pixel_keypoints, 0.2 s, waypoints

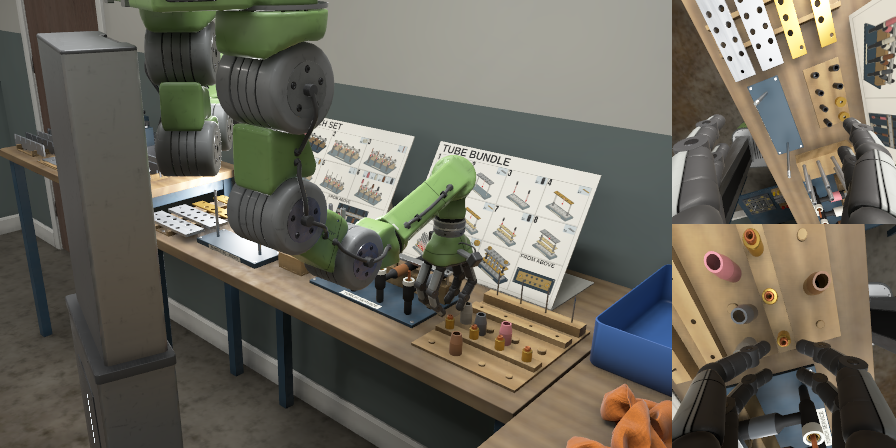R 213 155 1332, 1 94 35, -87 18 -47, 28, tips 18 -22 147, 18 22 147, -18 22 146, -18 -22 147. L -256 -159 1716, 0 93 36, 92 -14 37, 126, tips 18 74 147, 18 -74 147, -18 -74 147, -18 74 147. Base. Camera 1529, 0 -93 -35

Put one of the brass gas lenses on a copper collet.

R610543504615623503598631505t500500500i500500500m500500500r500500500 L395334500 B500500500
